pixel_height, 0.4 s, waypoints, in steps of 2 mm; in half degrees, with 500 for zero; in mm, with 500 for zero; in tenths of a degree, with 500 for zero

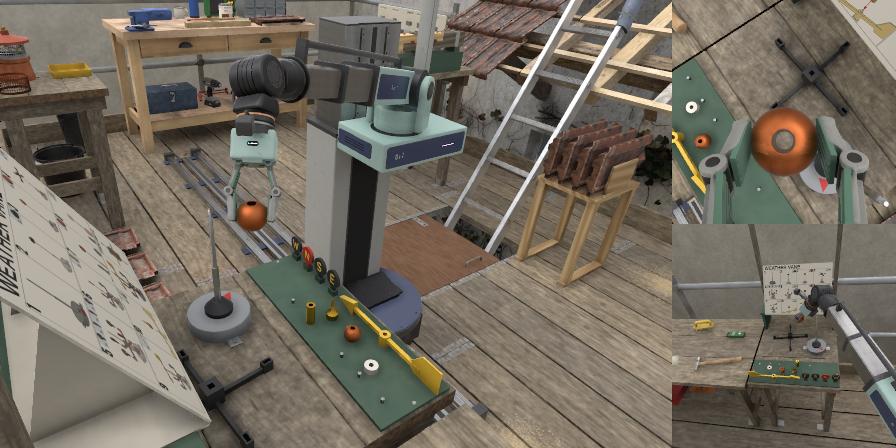R -118 379 667, 2 81 -58, -100 0 -3, 50. Base. Camera 1424, 3 51 86, 100 -5 0

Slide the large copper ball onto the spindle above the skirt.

R208187530499532500492
